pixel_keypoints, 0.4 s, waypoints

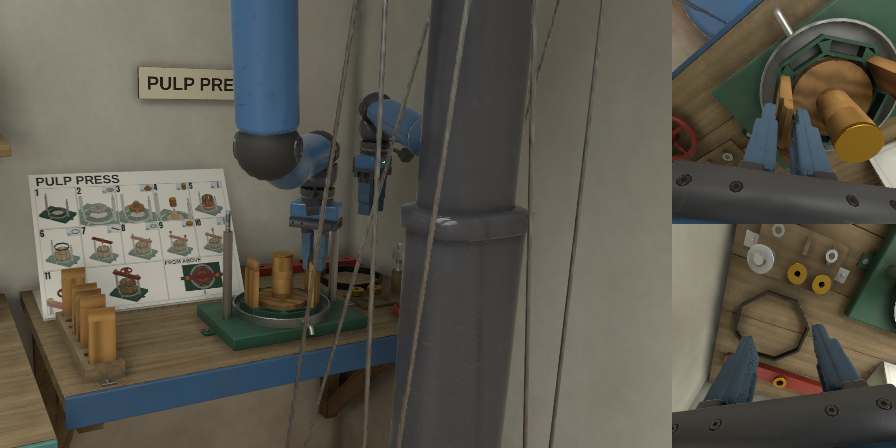R 80 -38 1617, -5 97 23, -50 17 -85, 54. L -43 76 1391, -5 97 23, -97 -10 24, 18. Base. Camera 1270, 5 -97 -23

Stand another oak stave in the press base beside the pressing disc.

R537396500 L480460498468546498487550498 B500500500
